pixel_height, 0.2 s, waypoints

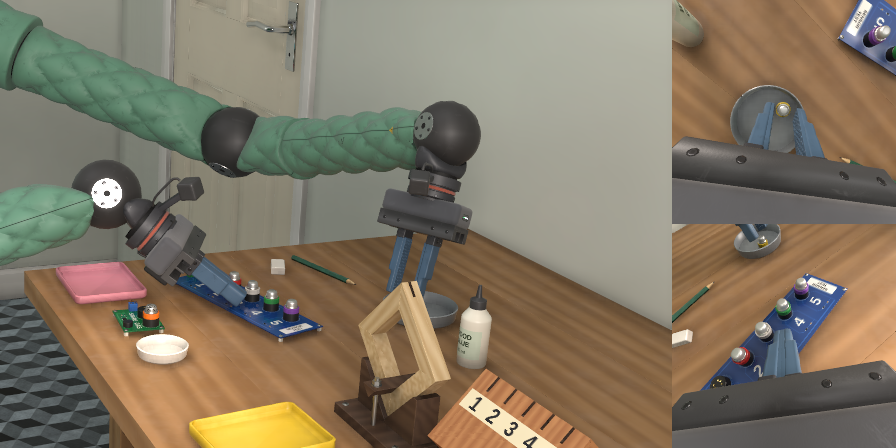R -94 501 1320, 81 58 -1, -2 0 -100, 0. L 129 481 1336, -19 94 -29, -84 0 54, 25. Camera 523, 2 29 96, 100 -7 0

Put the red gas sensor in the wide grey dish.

R234303008501501503501 L396271061500500500501
